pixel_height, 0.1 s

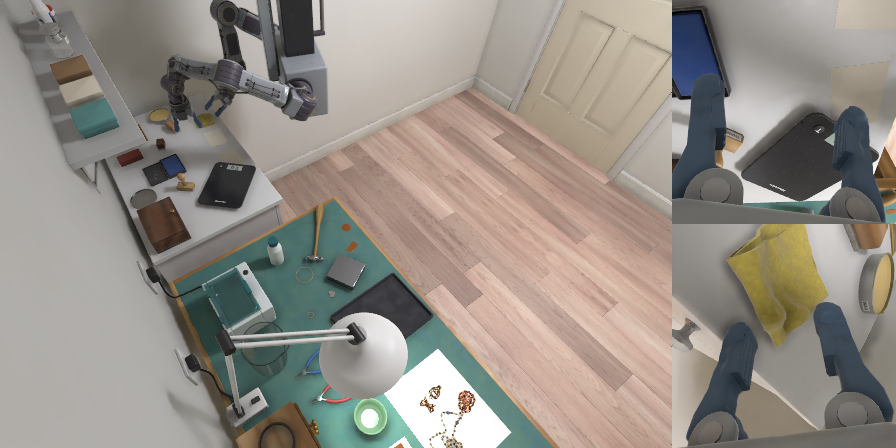R -550 1081 1423, -70 64 -32, -61 -77 -19, 39. L -573 977 1188, 0 100 0, 97 0 25, 72. Base. Camera 1182, 0 81 59, 100 1 0

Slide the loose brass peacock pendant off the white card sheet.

R213103129512496484510 L187125205
